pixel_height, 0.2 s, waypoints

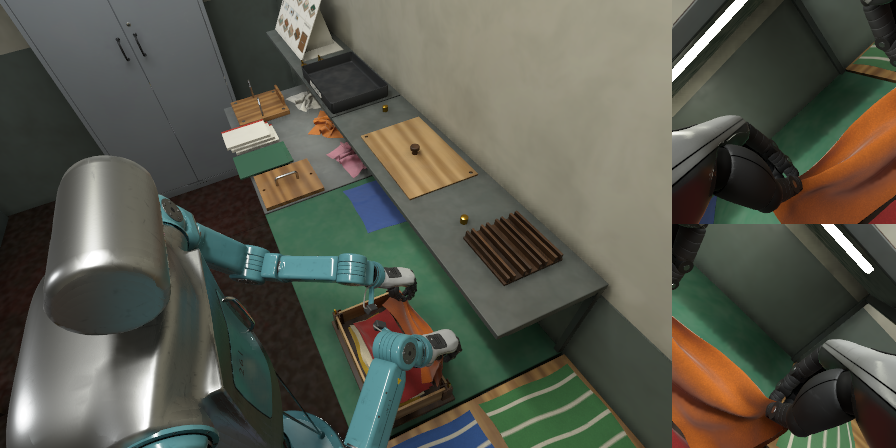R 138 918 399, 11 99 4, 92 -12 38, 0, tips 18 43 123, 21 58 126, 4 54 124. L 70 918 567, 11 99 4, -92 12 -37, 0, tips 20 -45 122, 21 -59 126, 5 -55 126. Base. Camera 1064, -9 73 68, 99 12 0

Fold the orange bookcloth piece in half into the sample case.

R434360131499500503500t500503498i500494498m500499499 L398301132499500503500t500497499i500505499m500501500
